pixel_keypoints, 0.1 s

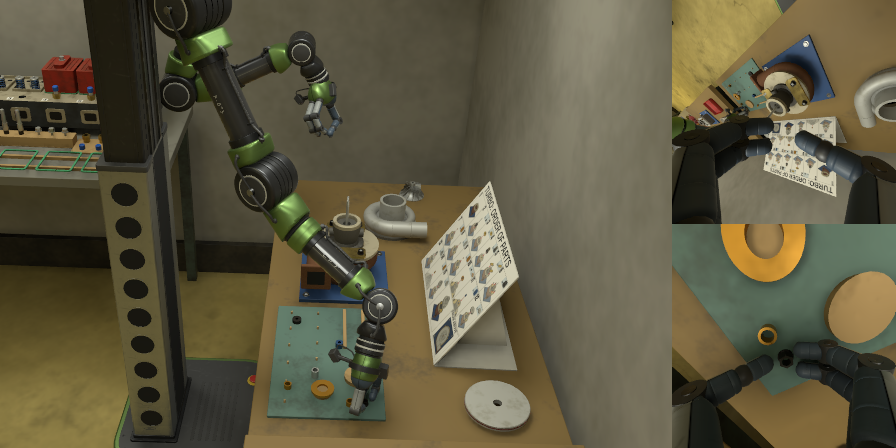R 60 386 1617, -2 81 58, 37 -54 76, 20, tips 0 -19 129, 12 17 130, -12 18 131. L -26 -230 1988, 9 99 -6, 59 0 81, 21, tips 0 19 129, 12 -18 131, -12 -19 130. Base. Camera 1184, 4 -85 -53

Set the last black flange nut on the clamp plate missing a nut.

R529708500525776502530759499t500503501i500496501m500496500 L485301500495369502484367498t500500500i500499500m500500500 B500500500
